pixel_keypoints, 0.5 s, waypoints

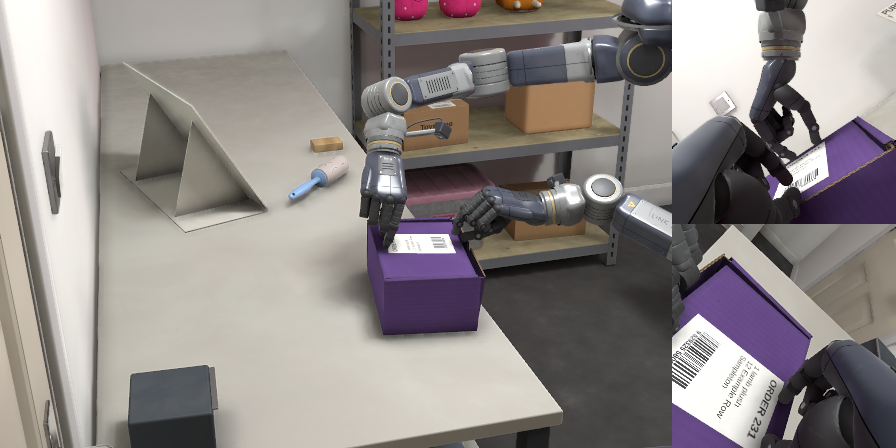R 86 18 1583, -12 91 39, 7 40 -91, 18, tips 14 24 124, 14 70 126, 6 44 75, -10 40 66, -22 39 59. L 222 18 1590, -70 66 27, 71 62 35, 0, tips 18 -42 121, 15 -62 125, 7 -44 74, -10 -40 66, -21 -39 60. Base. Camera 792, -3 -91 -41

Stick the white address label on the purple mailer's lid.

R554429503543519502545531505t502501500i501499500m500500500r500500499l500499499 L666458502626545505604513497t487544503i500500500m500500500r500500499l501500499 B500500500
